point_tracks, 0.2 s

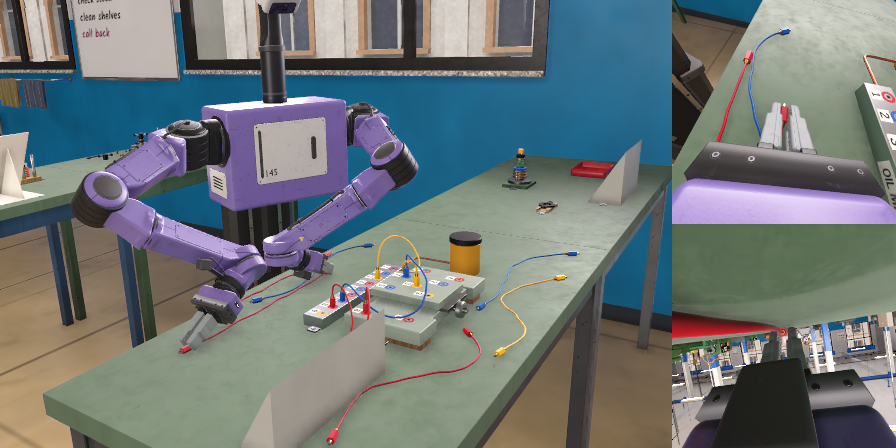R -297 238 1286, -47 70 -54, 83 13 -55, 12. L -27 116 1664, 50 26 83, 83 14 -55, 12. Base. Camera 605, -3 -96 -29
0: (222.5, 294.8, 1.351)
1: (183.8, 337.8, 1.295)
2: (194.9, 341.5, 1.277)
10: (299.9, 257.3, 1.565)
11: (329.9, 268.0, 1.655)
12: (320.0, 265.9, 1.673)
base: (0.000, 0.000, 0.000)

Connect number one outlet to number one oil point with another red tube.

0: (220.8, 288.0, 1.343)
1: (185.1, 333.3, 1.288)
2: (191.9, 335.4, 1.276)
10: (300.6, 249.8, 1.563)
11: (328.1, 262.9, 1.655)
12: (321.8, 261.7, 1.666)
